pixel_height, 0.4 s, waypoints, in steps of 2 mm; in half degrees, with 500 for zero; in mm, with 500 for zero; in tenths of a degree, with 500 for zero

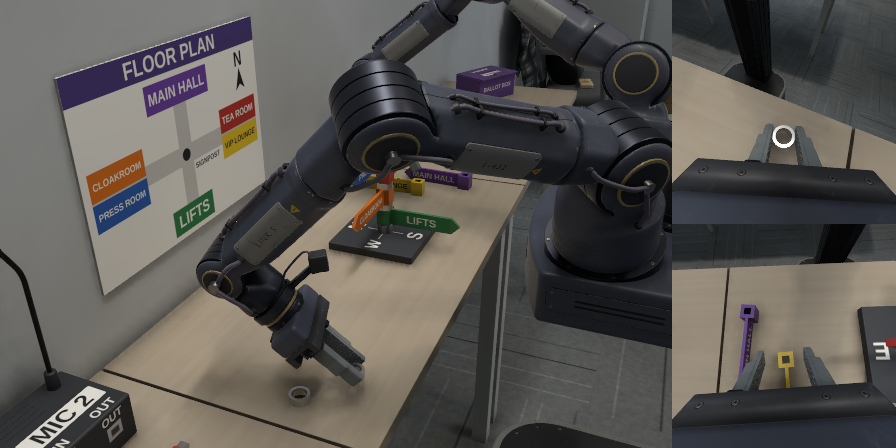R 162 550 1417, 46 87 -19, -37 0 -93, 52. L 1 592 752, 70 71 -8, -11 0 -99, 29. Base. Camera 1381, -2 44 90, 100 4 0

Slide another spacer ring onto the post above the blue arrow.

R418159415 L358256457501477500471 B500500500
